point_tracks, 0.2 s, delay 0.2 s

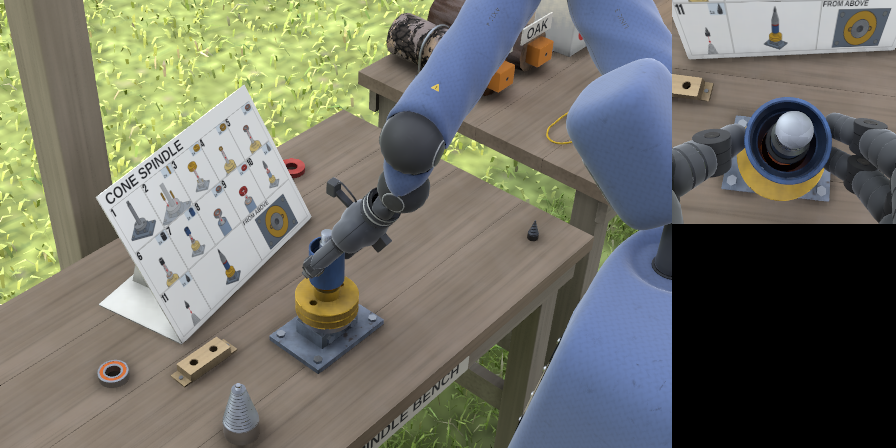R -14 55 1721, -43 41 80, 64 -49 59, 59, tips 0 -40 176, 15 41 178, -15 41 178. Base. Camera 1297, 1 -78 -62
0: (358.7, 226.2, 1.625)
1: (311.1, 268.1, 1.698)
2: (341.4, 243.8, 1.744)
3: (0.000, -0.040, 0.176)
4: (0.015, 0.041, 0.178)
5: (-0.015, 0.041, 0.178)
base: (0.000, 0.000, 0.000)

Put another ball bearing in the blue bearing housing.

0: (358.9, 223.1, 1.621)
1: (310.1, 266.1, 1.692)
2: (342.7, 240.0, 1.742)
3: (0.000, -0.044, 0.176)
4: (0.015, 0.043, 0.178)
5: (-0.015, 0.044, 0.178)
